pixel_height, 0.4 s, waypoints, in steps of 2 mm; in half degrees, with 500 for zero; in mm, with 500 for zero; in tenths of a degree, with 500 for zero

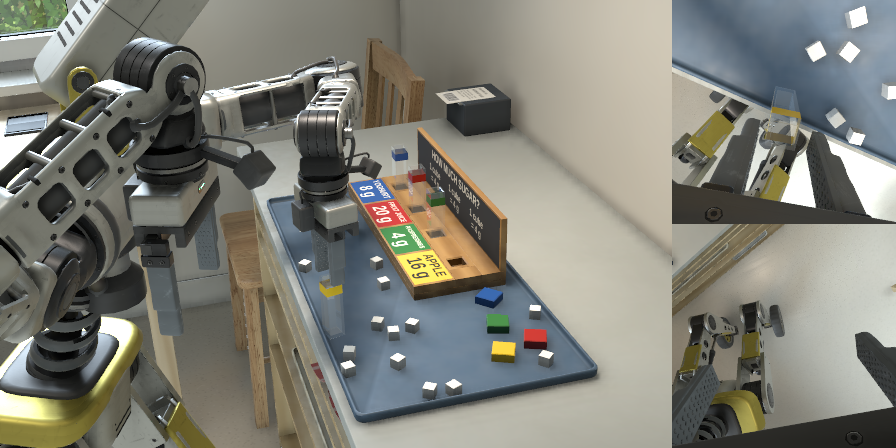R -165 447 777, 0 100 0, -16 0 -99, 110. L -47 659 1178, 0 100 0, 44 0 -90, 39. Base. Camera 1624, -3 45 89, 100 6 0

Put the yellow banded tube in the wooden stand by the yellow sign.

R190287589 L330285469500499500500 B500500500
